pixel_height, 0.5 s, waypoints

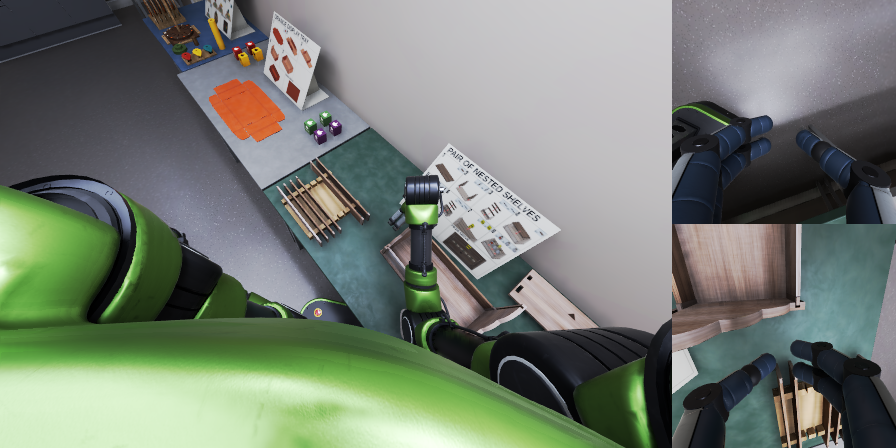R 213 689 328, -22 97 -7, -78 -22 -59, 14, tips 0 -16 146, 12 15 146, -12 15 146. L -482 699 218, -18 98 5, -25 -10 96, 22, tips 0 20 145, 12 -19 147, -12 -19 147. Base. Camera 861, 0 91 42, 100 0 0

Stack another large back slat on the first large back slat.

R351191128511505492500t500500500i500500500m500499500 L186253162500500500501t500500500i500500500m500500500 B500500500
